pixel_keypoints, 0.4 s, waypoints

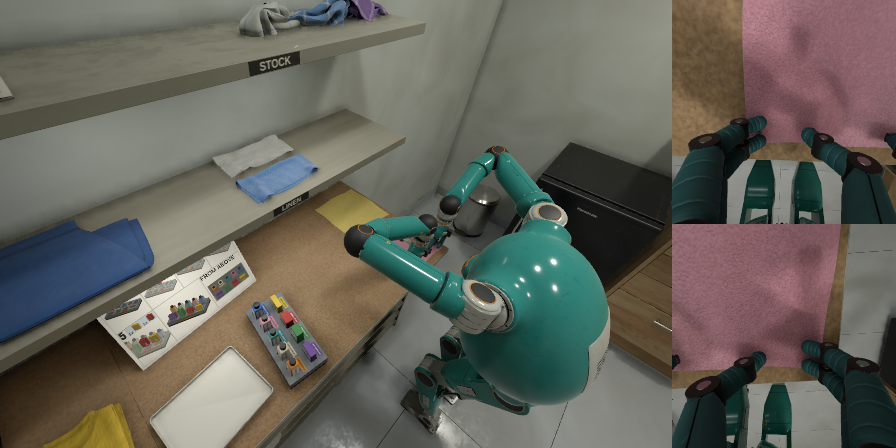R 405 98 1256, -4 71 70, 71 -47 52, 38, tips 0 -28 146, 12 27 147, -12 27 147. L 293 169 1175, -5 71 70, 71 -47 53, 38, tips 0 28 146, 12 -27 147, -12 -27 147. Base. Camera 949, 5 -71 -70

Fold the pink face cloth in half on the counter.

R603504502592539504598530499t500502500i500498500m500499500 L581534503576559500570569505t500497499i500502499m500503499 B500500500
